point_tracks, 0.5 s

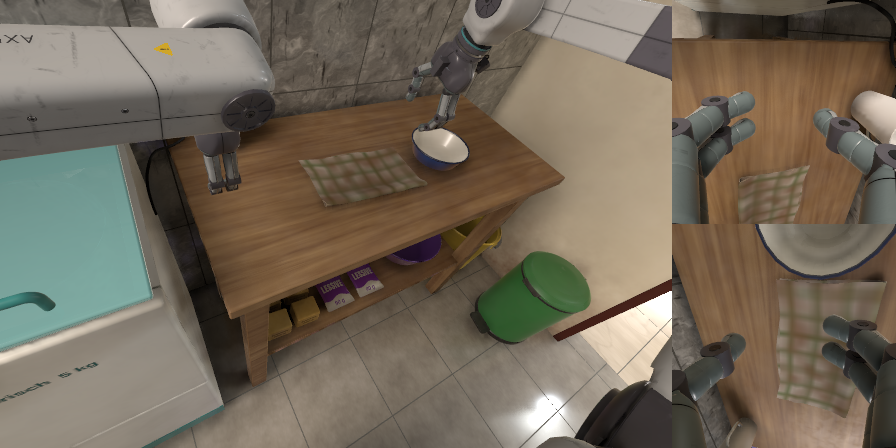R 179 -244 670, -30 37 88, 39 89 -24, 60, tips 0 -39 146, 12 38 147, -12 38 147. L -187 -91 484, -31 37 88, -39 -89 24, 45, tips 0 32 145, 12 -30 147, -12 -30 147. Camera 1223, 18 -62 -77
0: (454.9, 63.0, 0.565)
1: (410.7, 94.0, 0.680)
2: (427.4, 124.0, 0.661)
3: (0.000, -0.039, 0.146)
4: (0.012, 0.038, 0.147)
5: (-0.012, 0.038, 0.147)
10: (210.5, 111.1, 0.379)
11: (207.7, 146.7, 0.492)
12: (220.2, 182.1, 0.476)
13: (0.000, 0.032, 0.145)
14: (0.012, -0.030, 0.147)
15: (-0.012, -0.030, 0.147)

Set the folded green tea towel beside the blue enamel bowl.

done
